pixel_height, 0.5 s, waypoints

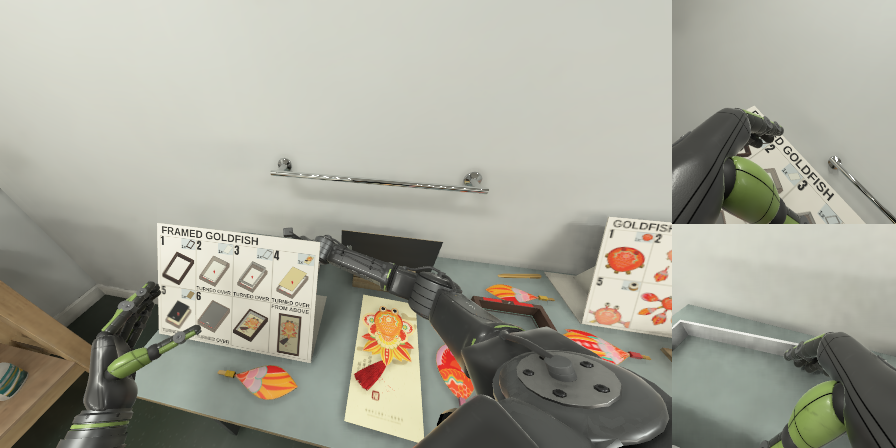R -158 573 562, -61 79 5, 9 0 100, 96, tips 15 -11 123, 21 104 125, 4 106 125, -12 106 122, -27 103 103. L -284 348 217, 55 -10 83, 81 29 -51, 96, tips 15 12 123, 21 -106 124, 4 -106 125, -13 -107 122, -28 -104 102. Base. Camera 603, 0 60 80, 100 0 0

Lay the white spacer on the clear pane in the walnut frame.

R290257025500500500500t500496498i500507496m500506497r500505497l499506496 L169309255500500500500 B500500500
